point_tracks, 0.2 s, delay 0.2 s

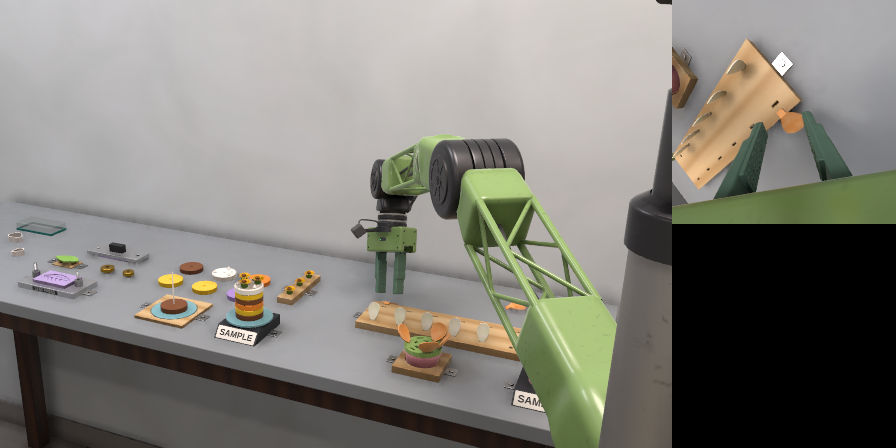R 113 147 1625, -5 100 -6, -60 2 80, 46. Base. Camera 695, 2 -95 -32
0: (390.6, 235.6, 1.632)
1: (398.5, 292.5, 1.598)
2: (378.1, 290.8, 1.651)
base: (0.000, 0.000, 0.000)

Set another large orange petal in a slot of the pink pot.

0: (398.6, 238.1, 1.651)
1: (403.1, 294.4, 1.614)
2: (374.5, 290.2, 1.643)
